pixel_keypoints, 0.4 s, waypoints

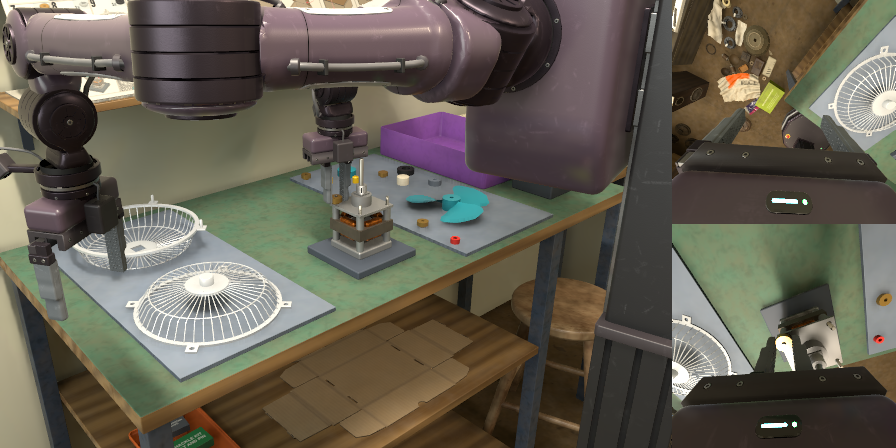R 0 -55 1262, 1 91 40, 91 -18 37, 22. L -297 72 812, 1 91 41, 28 -40 87, 110. Base. Camera 589, -1 -91 -41

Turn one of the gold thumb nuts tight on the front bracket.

R498361501494453510503455491 L237449500 B500500500
